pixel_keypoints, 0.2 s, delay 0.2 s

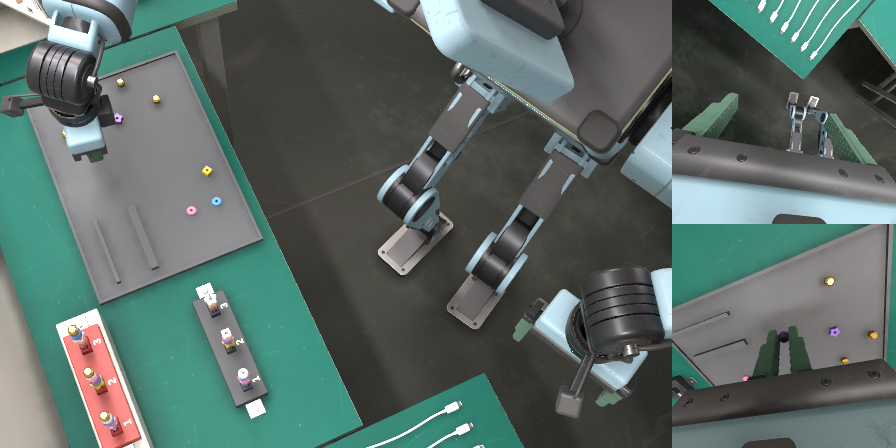R -363 -113 1360, -5 39 92, -31 -88 36, 13. L 270 165 1077, -4 39 92, -77 -60 22, 110. Base. Camera 2099, 4 -39 -92

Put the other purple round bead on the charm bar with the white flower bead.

R277391465295460468289436467 L755664500 B500500500
